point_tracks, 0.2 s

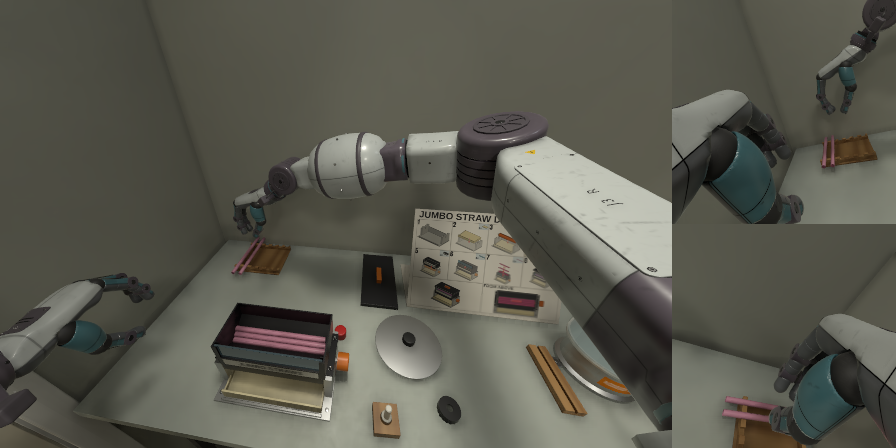R -274 21 721, -18 82 54, -89 -38 27, 18, tips 21 39 153, 30 77 155, 5 77 155. L -386 173 436, 16 40 90, 22 88 -43, 46, tips 21 -24 153, 30 -91 155, 6 -91 154. Base. Camera 589, 0 -84 -54
0: (249.1, 196.5, 0.657)
1: (254.6, 231.8, 0.716)
2: (245.3, 227.3, 0.727)
3: (0.021, 0.039, 0.153)
4: (0.030, 0.077, 0.155)
5: (0.005, 0.077, 0.155)
10: (58.1, 308.7, 0.328)
11: (134.0, 330.4, 0.422)
12: (139.3, 294.7, 0.450)
13: (0.021, -0.024, 0.153)
14: (0.030, -0.091, 0.155)
15: (0.006, -0.091, 0.154)
base: (0.000, 0.000, 0.000)

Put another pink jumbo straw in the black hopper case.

0: (250.9, 204.7, 0.708)
1: (254.5, 236.3, 0.771)
2: (244.9, 232.4, 0.775)
10: (57.9, 308.8, 0.328)
11: (133.9, 330.5, 0.422)
12: (139.2, 294.6, 0.450)
